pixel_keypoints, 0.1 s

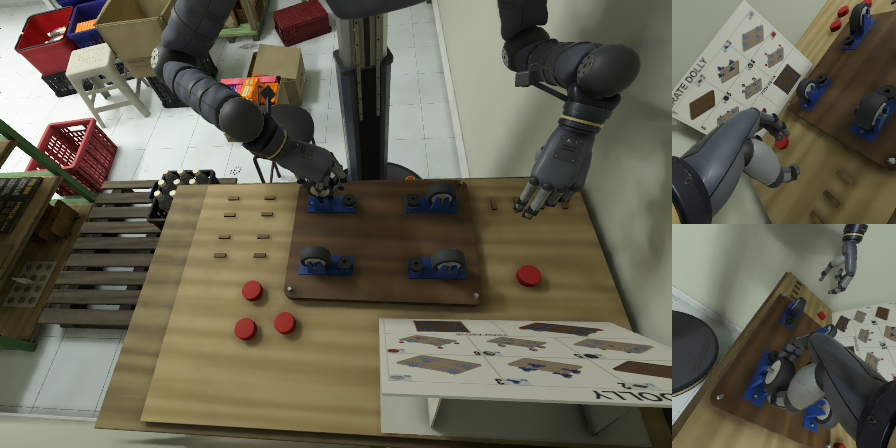R -34 -87 734, 10 50 86, 99 3 -13, 55, tips 15 11 125, 24 82 125, 6 82 125, -10 43 56, -22 42 51. L 357 -51 632, 10 50 86, 48 -78 40, 46, tips 16 -16 124, 24 -77 126, 6 -78 126, -10 -40 66, -21 -39 60. Camera 1548, -11 -50 -86

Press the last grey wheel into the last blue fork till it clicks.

R474381502469439501498440503t506559475i497468492m499468489r500500500l500500500 L719392500694436502685480498t500500500i501499499m500500500r500500500l500500500
